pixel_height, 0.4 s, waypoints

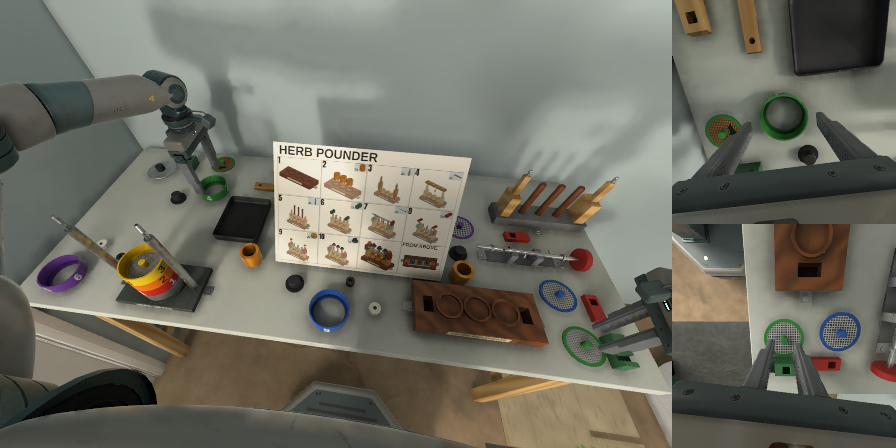R 531 557 150, 0 100 0, 27 0 96, 31. L -386 554 612, 0 100 0, -10 0 -99, 106. Base. Head 8 52. Camera 622, 0 79 61, 100 0 0

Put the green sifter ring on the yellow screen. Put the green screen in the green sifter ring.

R589343018500500500500 L212186024500500500500 B500500500
